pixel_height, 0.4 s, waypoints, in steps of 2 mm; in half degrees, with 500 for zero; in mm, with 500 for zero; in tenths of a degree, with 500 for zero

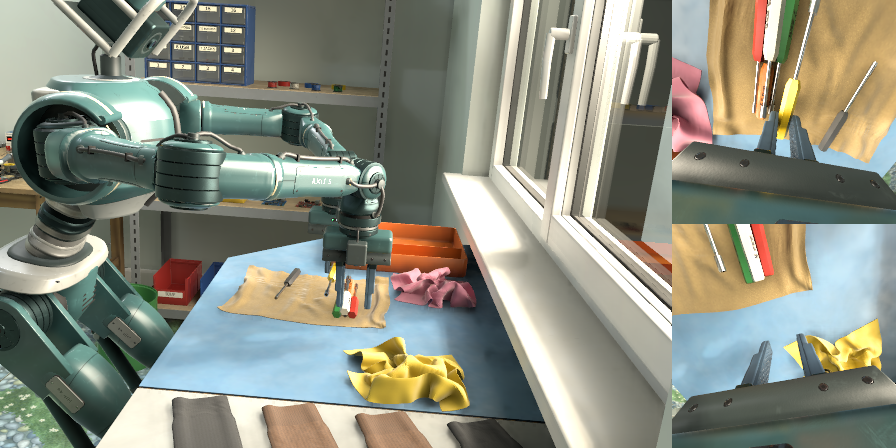R 55 426 1026, 0 100 1, 100 0 -7, 36. L 24 455 1261, 1 100 0, -99 1 12, 17. Base. Camera 1242, 2 28 96, 100 -6 0

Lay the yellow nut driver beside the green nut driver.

R353299408 L333271390500495500484 B500500500
